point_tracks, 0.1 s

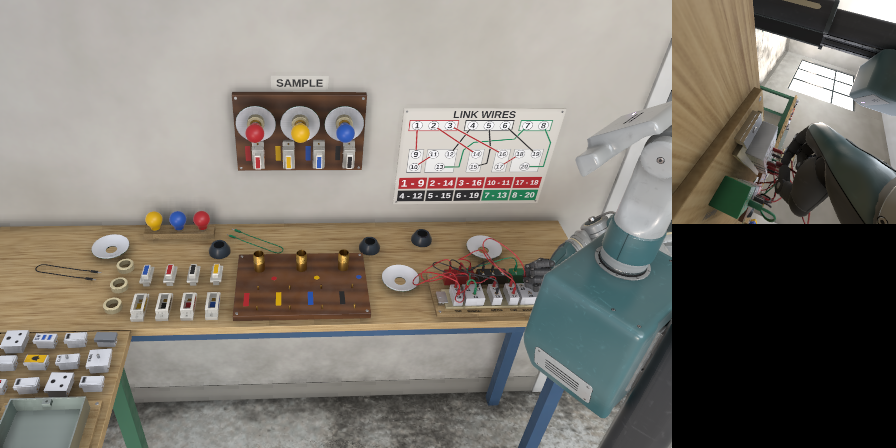R 455 132 1451, -91 17 38, -21 61 -77, 0, tips 17 39 106, 19 52 107, 7 45 62, -10 43 56, -22 42 51. Base. Camera 1916, 3 -78 -63
0: (571.7, 269.8, 1.406)
1: (519.8, 273.9, 1.459)
2: (520.1, 279.4, 1.444)
3: (0.017, 0.039, 0.106)
4: (0.019, 0.052, 0.107)
5: (0.007, 0.045, 0.062)
6: (-0.010, 0.043, 0.056)
7: (-0.022, 0.042, 0.051)
base: (0.000, 0.000, 0.000)

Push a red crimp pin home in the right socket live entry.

0: (571.8, 270.3, 1.406)
1: (519.9, 274.4, 1.460)
2: (520.2, 280.0, 1.444)
3: (0.022, 0.064, 0.086)
4: (0.025, 0.028, 0.087)
6: (-0.011, 0.043, 0.055)
7: (-0.021, 0.041, 0.051)
